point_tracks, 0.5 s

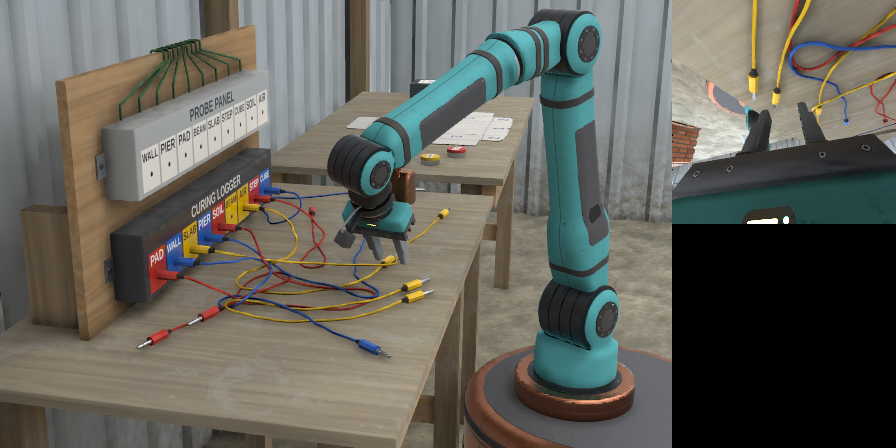R 97 53 1686, 26 65 71, -89 -13 45, 38. Camera 637, -1 -95 -30
0: (374.2, 207.6, 1.601)
1: (405.0, 255.4, 1.673)
2: (375.0, 250.6, 1.699)

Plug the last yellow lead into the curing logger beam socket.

0: (389.6, 241.2, 1.651)
1: (422.9, 283.0, 1.724)
2: (394.7, 277.0, 1.754)
